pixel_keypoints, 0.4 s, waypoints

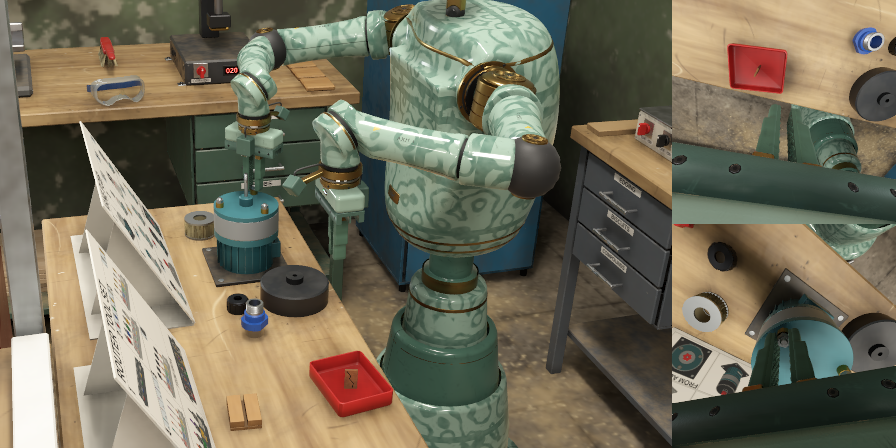R -170 -84 1985, -4 89 45, 91 22 -36, 12. L 2 42 1572, -3 89 44, -32 -43 84, 10. Base. Camera 979, 4 -89 -45

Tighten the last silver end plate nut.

R418357500417436501418441498 L503437500498529501503543499 B500500500
